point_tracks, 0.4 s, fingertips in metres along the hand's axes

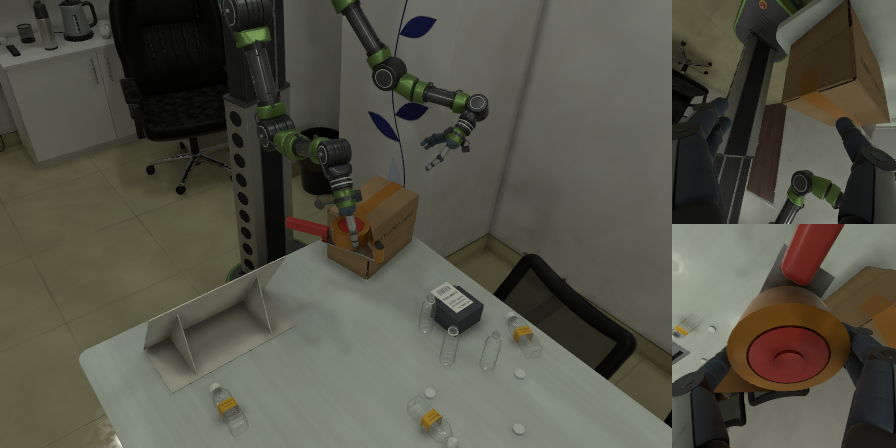R 44 20 1639, 16 75 64, -18 -61 77, 99, tips 0 -55 145, 12 61 146, -12 60 147. L 325 -242 2040, -72 49 49, -4 68 -74, 119, tips 0 68 146, 12 -68 147, -12 -67 147. Base. Camera 2131, 2 -78 -62
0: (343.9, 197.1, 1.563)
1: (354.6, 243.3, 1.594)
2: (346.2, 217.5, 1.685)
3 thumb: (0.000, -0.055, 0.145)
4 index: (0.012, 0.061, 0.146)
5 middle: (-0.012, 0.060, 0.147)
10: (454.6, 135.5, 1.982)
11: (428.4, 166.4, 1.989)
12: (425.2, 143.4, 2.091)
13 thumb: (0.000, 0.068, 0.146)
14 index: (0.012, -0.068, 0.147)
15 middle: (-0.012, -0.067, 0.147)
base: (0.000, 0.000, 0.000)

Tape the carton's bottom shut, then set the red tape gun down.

0: (343.4, 199.5, 1.566)
1: (353.5, 243.8, 1.603)
2: (346.2, 221.2, 1.682)
3 thumb: (0.000, -0.018, 0.141)
4 index: (0.012, 0.028, 0.146)
5 middle: (-0.012, 0.026, 0.147)
10: (454.0, 137.4, 1.985)
11: (427.9, 168.3, 1.992)
12: (424.7, 145.3, 2.094)
13 thumb: (0.000, 0.068, 0.145)
